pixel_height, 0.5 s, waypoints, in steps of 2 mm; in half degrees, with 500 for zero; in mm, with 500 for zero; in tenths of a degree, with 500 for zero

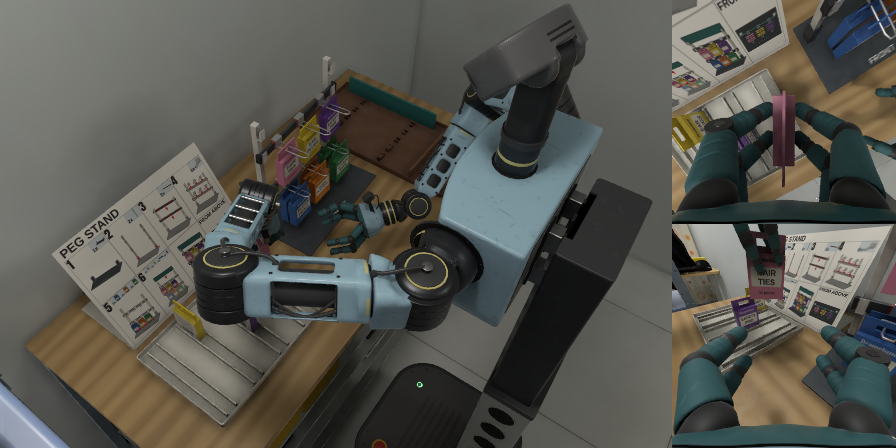R -14 1094 869, -95 20 -23, -23 0 97, 76, tips 19 -46 131, 19 46 131, -19 46 131, -19 -46 131. L -172 1027 800, -11 94 31, 91 -3 42, 17, tips 19 16 130, 19 -17 131, -19 -17 131, -19 16 131. Base. Camera 2015, 0 77 63, 100 0 0

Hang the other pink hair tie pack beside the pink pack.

R329231461500500500501t500500500i500501500m500500500r500500500 L303226480509522507485t500495498i500509496m500511496r500489496
